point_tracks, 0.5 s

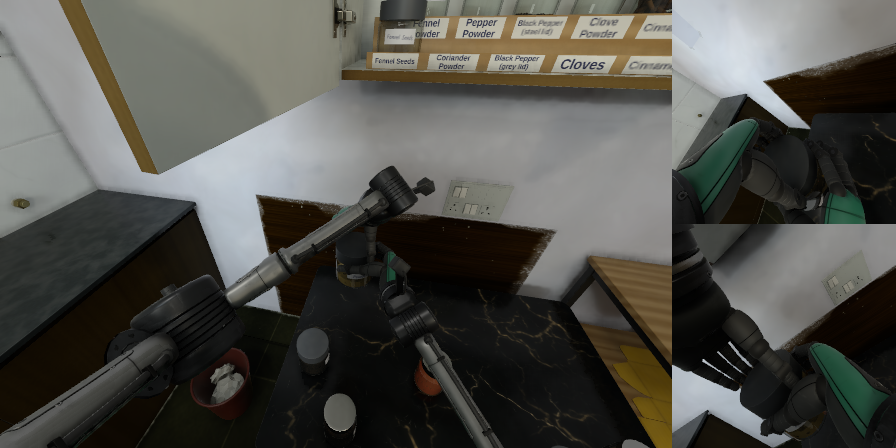R 50 76 615, -74 -16 65, 64 -46 61, 85, tips 15 -7 124, 22 92 125, 4 94 126, -12 94 122, -27 88 109. L 50 49 598, 0 81 59, 51 51 -69, 85, tips 15 5 125, 20 -94 125, 3 -95 125, -13 -91 122, -28 -89 109. Base. Head 0 36. Camera 1469, 0 -80 -59
0: (401.3, 268.5, 0.536)
1: (342.1, 267.4, 0.582)
2: (368.0, 243.6, 0.647)
3: (0.015, -0.007, 0.124)
4: (0.022, 0.092, 0.125)
5: (0.004, 0.094, 0.126)
6: (-0.012, 0.094, 0.122)
7: (-0.027, 0.088, 0.109)
10: (359.2, 199.6, 0.527)
11: (369.7, 257.4, 0.562)
12: (344.2, 232.0, 0.635)
13: (0.015, 0.005, 0.125)
14: (0.020, -0.094, 0.125)
15: (0.003, -0.095, 0.125)
16: (-0.013, -0.091, 0.122)
17: (-0.028, -0.089, 0.109)
base: (0.000, 0.000, 0.000)
head: (-0.001, 0.620)

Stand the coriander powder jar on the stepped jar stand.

0: (401.3, 268.9, 0.534)
1: (344.0, 265.8, 0.585)
2: (366.2, 245.4, 0.640)
3: (0.013, 0.040, 0.124)
4: (0.021, 0.065, 0.124)
5: (0.005, 0.075, 0.123)
6: (-0.012, 0.086, 0.122)
7: (-0.027, 0.086, 0.110)
10: (359.0, 199.5, 0.524)
11: (367.9, 255.8, 0.563)
12: (345.5, 233.4, 0.627)
13: (0.015, -0.002, 0.126)
14: (0.020, -0.089, 0.125)
15: (0.003, -0.093, 0.125)
16: (-0.012, -0.090, 0.122)
